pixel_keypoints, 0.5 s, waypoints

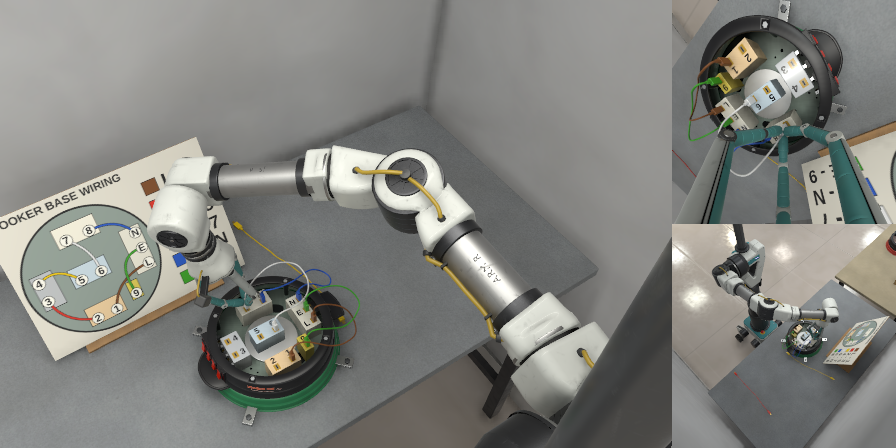R -177 143 1202, 22 52 83, -84 -32 43, 3, tips 0 -9 200, 5 2 199, -8 3 200. Base. Camera 1127, 1 -64 -77

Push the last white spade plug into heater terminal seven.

R384575508410619508404614506t500502500i498499499m503499500 B500500500
